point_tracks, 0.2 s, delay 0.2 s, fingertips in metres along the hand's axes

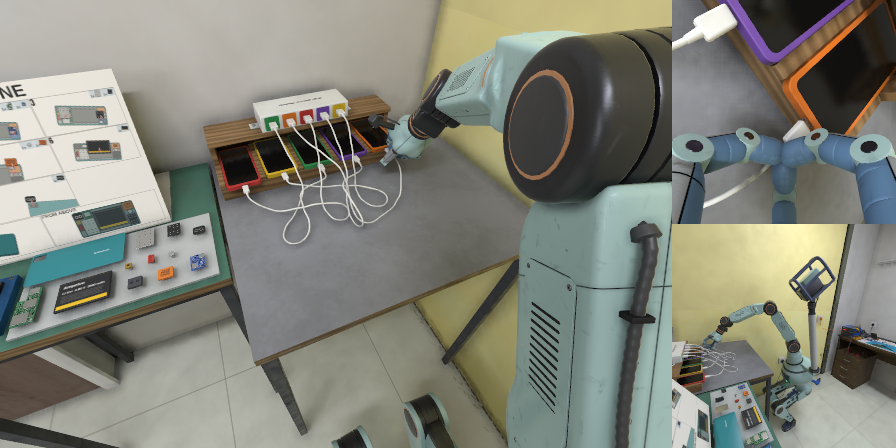R 142 -178 749, -21 14 97, 68 -69 25, 0, tips 0 -8 133, 5 3 131, -7 5 133. Base. Head -22 47. Camera 466, 0 -68 -73
0: (412.7, 132.1, 0.633)
1: (388.4, 155.4, 0.747)
2: (393.4, 150.4, 0.752)
3 thumb: (0.000, -0.008, 0.133)
4 index: (0.005, 0.003, 0.131)
5 middle: (-0.007, 0.005, 0.133)
base: (0.000, 0.000, 0.000)
head: (-0.391, 0.817)

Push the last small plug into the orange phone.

0: (409.7, 129.8, 0.641)
1: (386.1, 153.1, 0.755)
2: (391.1, 148.2, 0.760)
3 thumb: (0.000, 0.003, 0.125)
4 index: (-0.007, -0.004, 0.121)
5 middle: (0.007, -0.004, 0.121)
